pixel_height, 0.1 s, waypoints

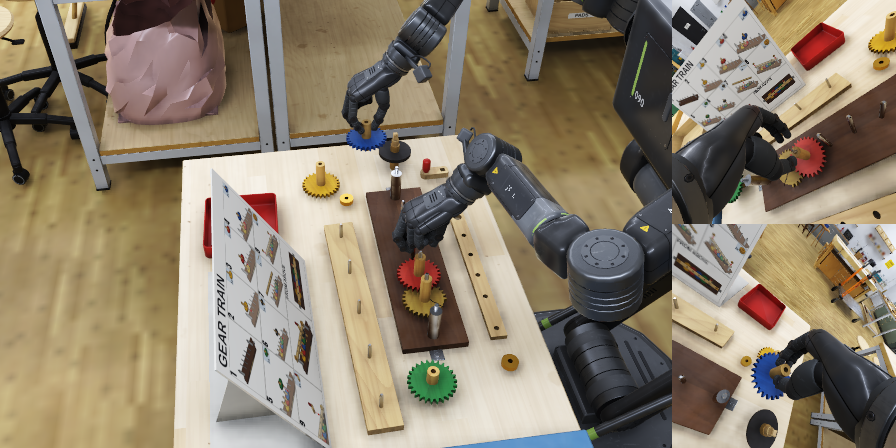R 48 909 1217, 0 100 0, -99 0 -13, 12, tips 15 33 124, 23 60 125, 6 61 125, -10 42 56, -22 42 50. L 139 966 940, 0 100 0, 99 0 13, 29, tips 15 -25 124, 23 -68 125, 6 -69 125, -10 -41 66, -21 -39 60. Base. Camera 1084, -1 70 72, 100 2 0

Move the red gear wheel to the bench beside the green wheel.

R353107168499501500488t501512497i500495499m500495498r500499501l500500500 L420241119500500501501t499499500i500500500m500500500r500500498l500500500 B500500500
